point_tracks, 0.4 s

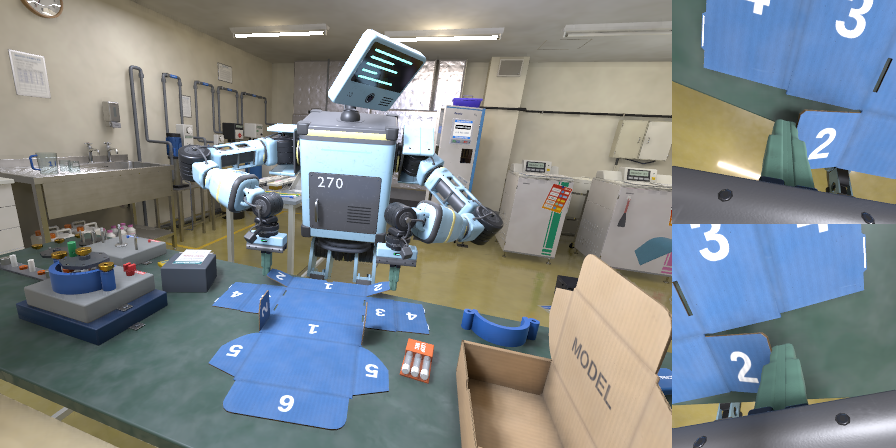R -213 145 986, -7 96 27, -99 -11 12, 0. L 167 180 940, -5 96 27, -99 -8 12, 0. Base. Camera 449, 6 -96 -27
0: (266.2, 232.9, 0.954)
1: (268.7, 270.5, 0.985)
2: (262.5, 269.7, 0.988)
10: (396.0, 245.7, 0.908)
11: (388.5, 284.1, 0.942)
12: (395.4, 284.8, 0.939)
base: (0.000, 0.000, 0.000)

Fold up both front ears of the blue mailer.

0: (280.8, 223.4, 0.941)
1: (283.2, 261.9, 0.971)
2: (276.8, 261.2, 0.974)
10: (381.7, 232.8, 0.904)
11: (374.3, 271.7, 0.938)
12: (381.2, 272.5, 0.935)
